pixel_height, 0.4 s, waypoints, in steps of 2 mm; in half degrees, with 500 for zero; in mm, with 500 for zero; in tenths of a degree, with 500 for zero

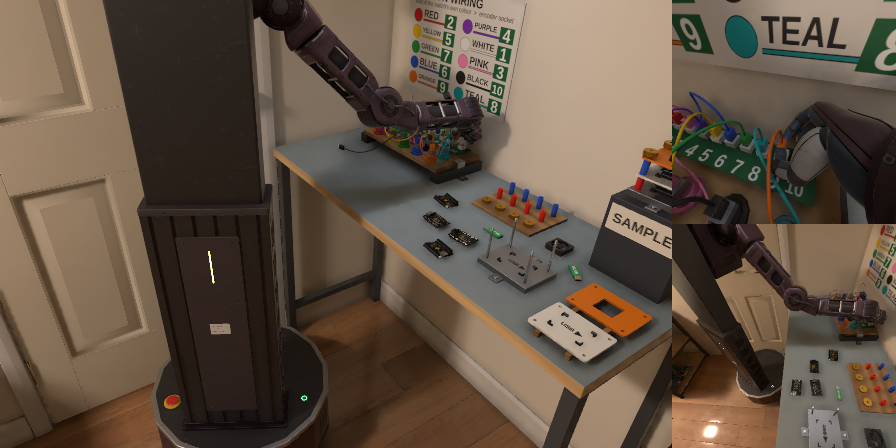R 356 573 1398, -35 78 52, 85 3 52, 3, tips 15 27 90, 16 49 91, 5 37 53, -8 36 46, -18 35 43. Base. Camera 1446, 0 53 85, 100 -1 0

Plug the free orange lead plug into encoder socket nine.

R455139434498491498497t501509496i502490493m500500500r500500500l500499500 B500500500
